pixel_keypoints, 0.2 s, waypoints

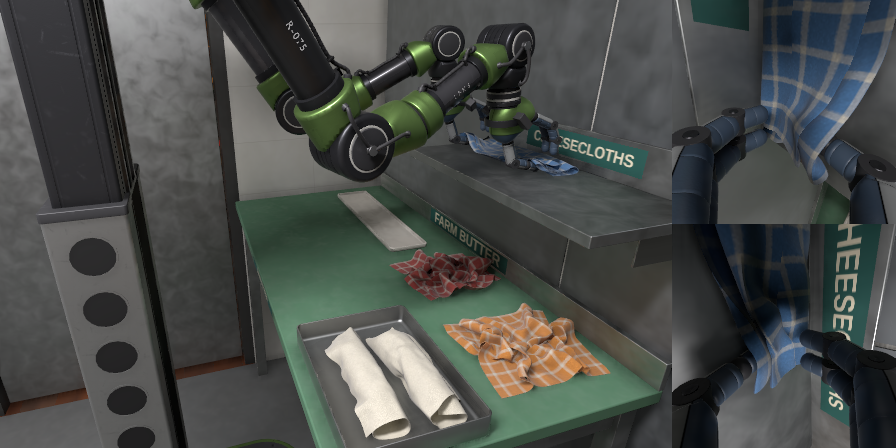R 405 -135 905, 70 53 47, 64 -76 -9, 28, tips 0 -23 145, 12 22 147, -12 22 147. L 344 -218 1103, 70 53 47, -64 76 9, 28, tips 0 23 145, 12 -22 146, -12 -22 146. Base. Camera 1393, -1 -92 -39

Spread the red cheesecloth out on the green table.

R671339494696410494710386495t500500500m500501500 L611313504632374503645352504t500501500i500500500m500500500 B500500500
